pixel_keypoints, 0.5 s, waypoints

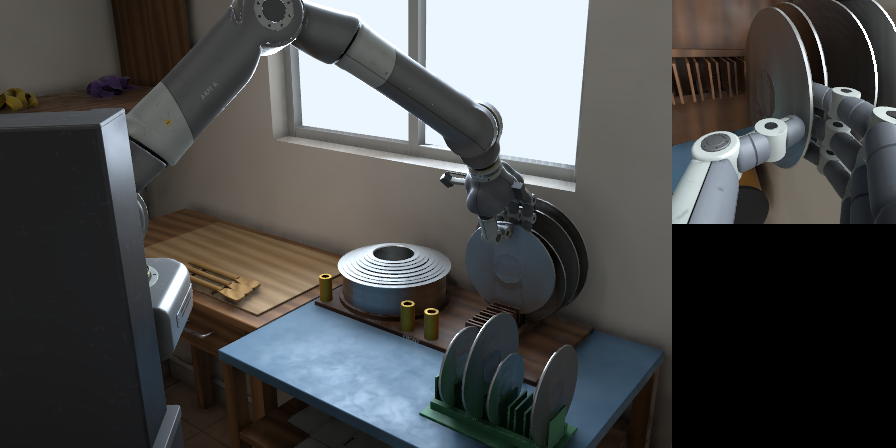R 336 20 1350, 36 66 66, 54 -73 43, 0, tips 0 7 165, 30 27 177, 0 26 177, -30 26 176. Base. Camera 721, -4 -94 -34

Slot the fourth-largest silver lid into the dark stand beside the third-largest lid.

R658465514667535510673521512t500502499i500496498m500495498r500495498 B500500500
